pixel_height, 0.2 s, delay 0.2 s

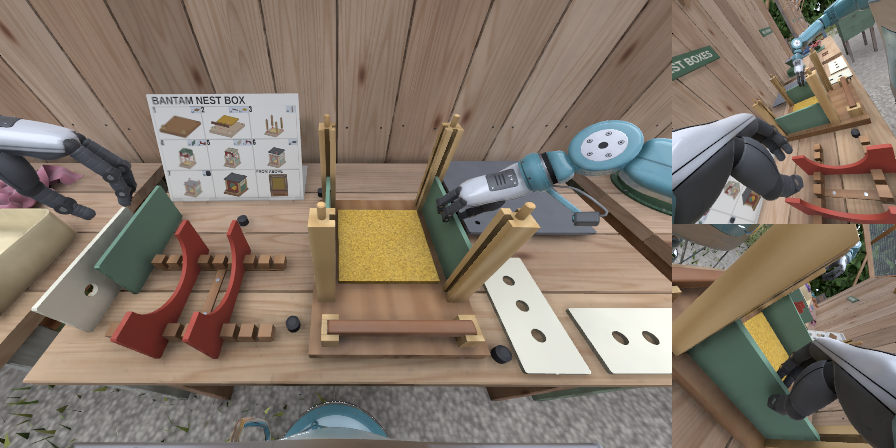R 254 350 341, -8 94 32, -100 -9 0, 20, tips 14 30 124, 23 64 126, 6 64 125. L -326 218 236, 17 98 -3, -84 13 -53, 33, tips 15 -23 124, 24 -71 125, 7 -71 125. Base. Head 0 48. Camera 495, 0 74 67, 100 0 0

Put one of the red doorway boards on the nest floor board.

R494202212495523507503t500498500i501501500m501501501 L170221214488533501499t500500500i500501500m500500500 B500500500
